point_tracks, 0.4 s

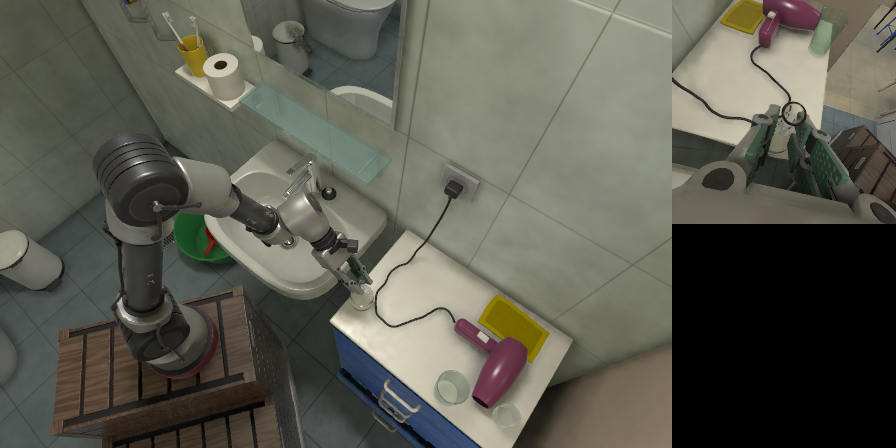R 56 147 1052, 54 71 44, -63 70 -35, 23. Camera 1112, -5 -49 -87
0: (331.1, 248.7, 0.999)
1: (362.2, 275.0, 1.060)
2: (352.0, 287.5, 1.045)

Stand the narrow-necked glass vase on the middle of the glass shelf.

0: (331.1, 248.9, 0.998)
1: (359.6, 278.4, 1.055)
2: (354.7, 284.3, 1.048)
